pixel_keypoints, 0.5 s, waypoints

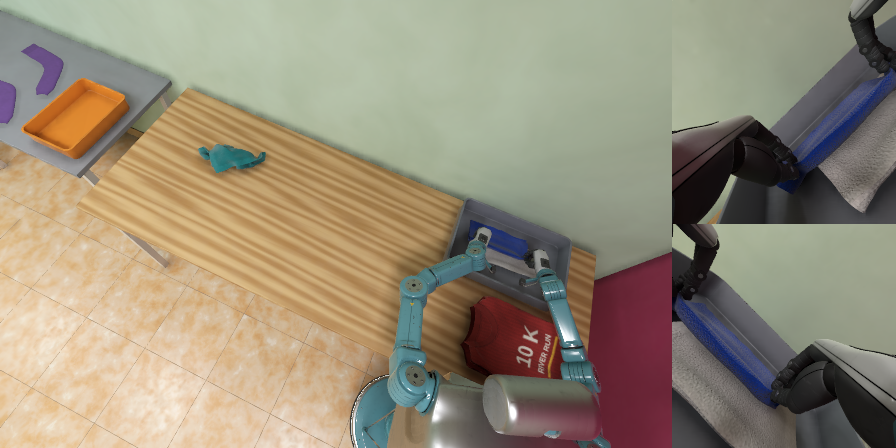R 787 140 1383, 4 5 100, 28 -96 4, 0, tips 15 40 124, 22 52 125, 5 43 121. L 593 60 1407, 13 10 99, -48 88 -2, 0, tips 16 -38 126, 23 -53 127, 3 -50 126. Base. Camera 1296, 8 -44 -90

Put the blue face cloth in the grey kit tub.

R704553501687554501688547501t503527487i498481491m500498499 L649520500638525500641519500t502467485i496522490m502510495 B500500500
